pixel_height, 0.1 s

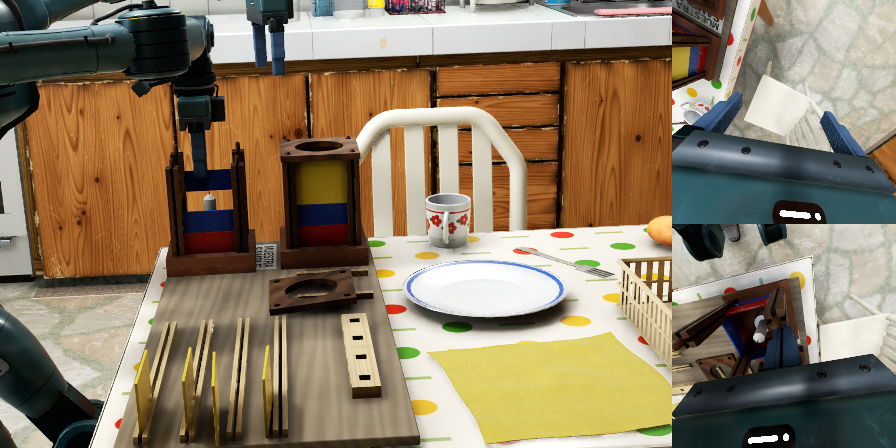R -227 383 1601, 0 100 0, -7 0 100, 1. L -125 253 1836, 1 100 0, -31 0 95, 110. Base. Camera 532, -1 29 96, 100 3 0

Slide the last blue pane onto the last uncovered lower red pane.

R201186120500500500499 L269063279 B500500500
